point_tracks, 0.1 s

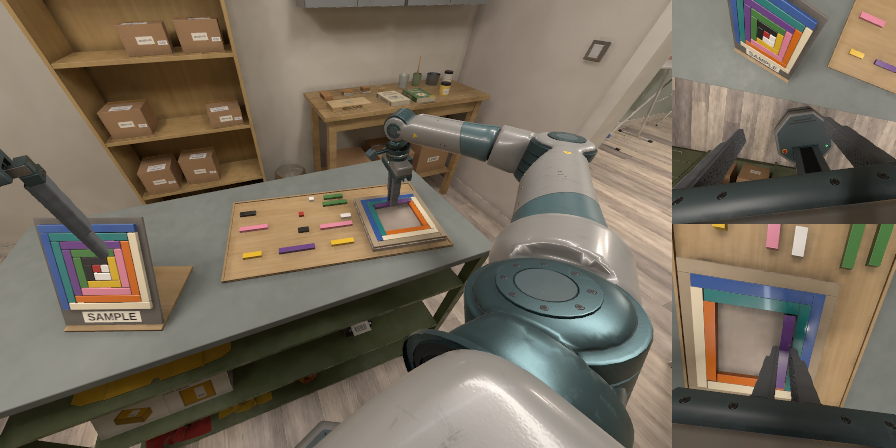R 192 -81 843, 8 71 70, -20 -68 70, 16. L -377 62 305, 0 72 69, 77 -44 46, 128. Base. Head -40 44. Camera 1440, 0 -72 -70
0: (394.6, 168.8, 0.758)
1: (393.3, 202.5, 0.830)
2: (389.5, 195.9, 0.856)
10: (-86.4, 195.9, 0.221)
11: (101.1, 244.6, 0.339)
12: (-62.1, 309.9, 0.271)
base: (0.000, 0.000, 0.000)
head: (-0.692, 0.765)

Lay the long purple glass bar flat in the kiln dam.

0: (394.2, 170.2, 0.762)
1: (391.4, 202.2, 0.840)
2: (389.3, 198.4, 0.854)
10: (-86.7, 196.1, 0.221)
11: (101.0, 244.5, 0.339)
12: (-62.0, 310.0, 0.271)
